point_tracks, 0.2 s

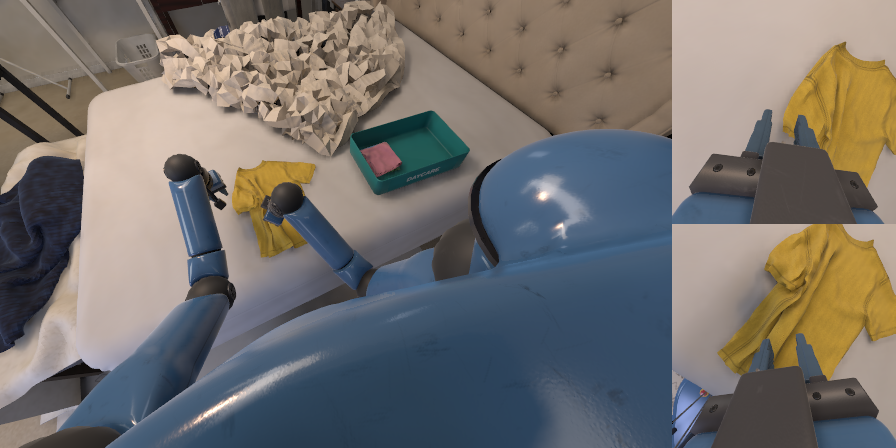R -206 -35 734, -40 12 91, 33 -90 26, 34. L -406 -103 773, -13 14 98, 85 -50 18, 34. Base. Camera 735, 0 -48 -88
0: (278.7, 205.3, 0.625)
1: (268.8, 219.7, 0.727)
2: (275.6, 204.9, 0.741)
10: (201.4, 182.1, 0.655)
11: (224.6, 189.5, 0.778)
12: (209.8, 197.0, 0.768)
base: (0.000, 0.000, 0.000)

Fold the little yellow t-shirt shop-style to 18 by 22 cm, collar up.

0: (275.1, 212.8, 0.618)
1: (265.6, 227.0, 0.718)
2: (273.1, 212.2, 0.734)
10: (203.3, 183.2, 0.657)
11: (226.4, 191.0, 0.780)
12: (212.8, 200.2, 0.769)
